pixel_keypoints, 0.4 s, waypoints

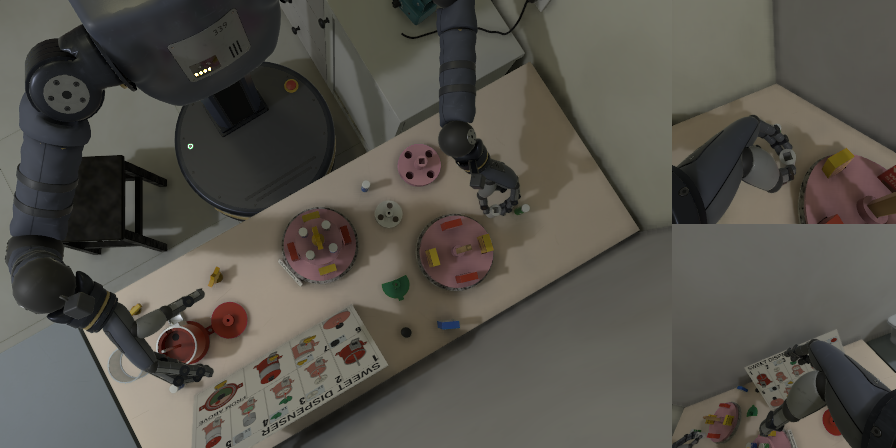R -204 166 775, 83 -10 56, 8 100 5, 96, tips 15 -12 123, 21 106 124, 4 106 125, -13 107 122, -28 104 102. L 356 -34 1155, 5 68 73, -100 9 -1, 19, tips 15 -30 124, 24 -64 125, 7 -65 124, -10 -40 61, -21 -40 55. Camera 1201, 0 -13 -99

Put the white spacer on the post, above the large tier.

R281690500 L668413489653475490663474490t502485495i499509497m500505498r500499496l500500497
